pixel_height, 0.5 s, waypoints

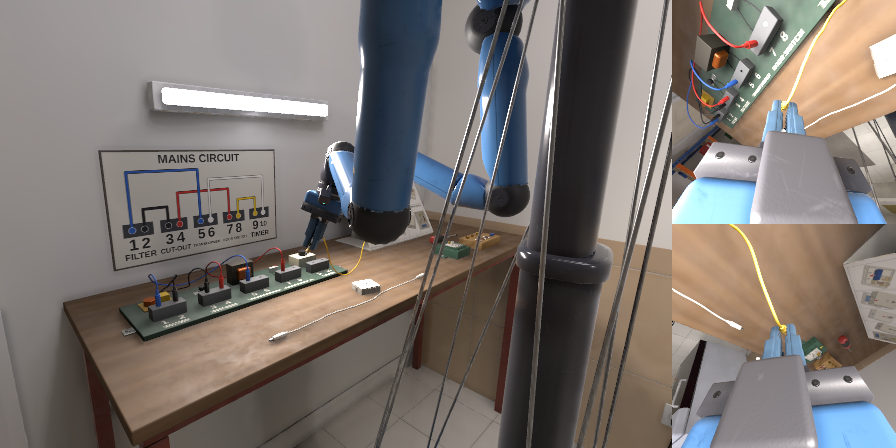R 184 238 1083, 15 94 30, -22 -26 94, 9. L -59 244 870, -34 94 -4, 91 31 -29, 9. Base. Camera 384, 0 22 98, 100 -1 0

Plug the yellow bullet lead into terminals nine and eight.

R359222160493533558491 L310232161554466485491 B500500500
